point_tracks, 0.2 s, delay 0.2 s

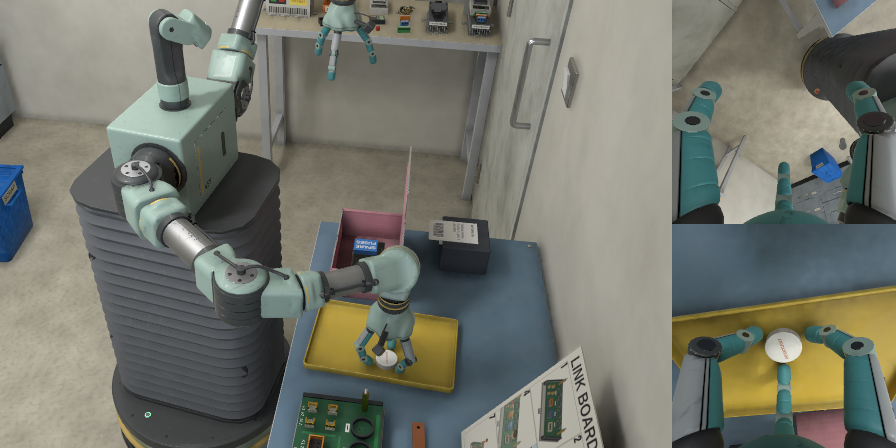R 102 267 1339, -3 79 62, -66 -48 58, 55, tips 0 -36 146, 31 18 146, -31 18 146. L 13 -404 1648, -3 79 62, -28 59 -76, 142, tips 0 82 147, 71 -41 147, -71 -41 147. Base. Camera 1055, 3 -78 -62
0: (390.7, 313.8, 1.265)
1: (399.0, 366.9, 1.317)
2: (372.7, 344.6, 1.361)
3: (0.000, -0.036, 0.146)
4: (0.031, 0.018, 0.146)
5: (-0.031, 0.018, 0.146)
10: (341.7, 12.7, 1.573)
11: (330.8, 73.8, 1.586)
12: (348.7, 47.5, 1.709)
13: (0.000, 0.082, 0.147)
14: (0.071, -0.041, 0.147)
15: (-0.071, -0.041, 0.147)
base: (0.000, 0.000, 0.000)

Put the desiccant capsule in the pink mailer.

0: (390.6, 313.7, 1.265)
1: (396.2, 364.5, 1.322)
2: (375.4, 346.8, 1.357)
3: (0.000, -0.025, 0.146)
4: (0.022, 0.012, 0.146)
5: (-0.021, 0.012, 0.146)
